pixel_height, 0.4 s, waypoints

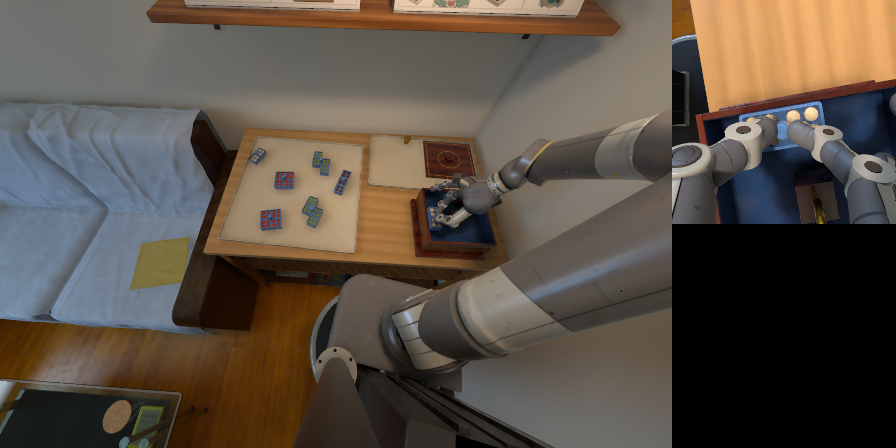R 340 635 361, -42 91 5, 28 7 96, 7, tips 0 -18 175, 30 94 176, 0 13 177, -30 94 177. Base. Camera 788, 0 89 45, 100 0 0

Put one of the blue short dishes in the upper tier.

R436216128498500494493t500520491i500499500m500471485r500500500 B500500500
